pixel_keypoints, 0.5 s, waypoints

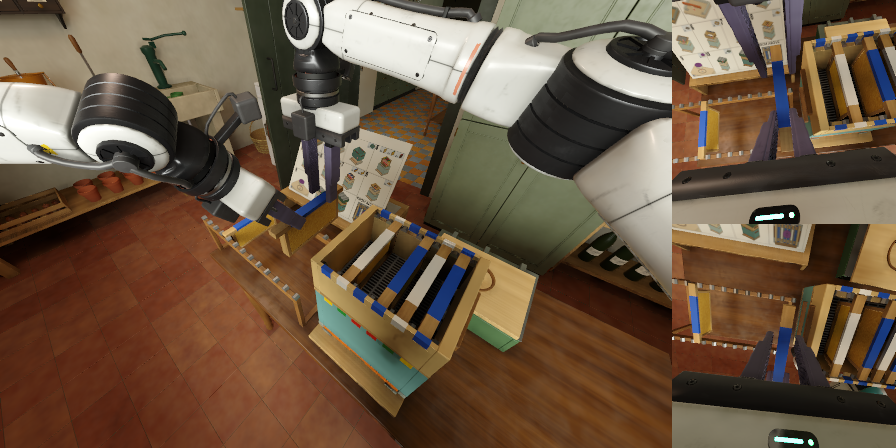R -27 -68 458, 0 72 70, 77 44 -46, 36. L -81 -10 422, 37 28 89, 77 44 -46, 19. Base. Camera 648, 0 -72 -69

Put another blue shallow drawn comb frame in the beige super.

R484373526 L411452500459493511452487490
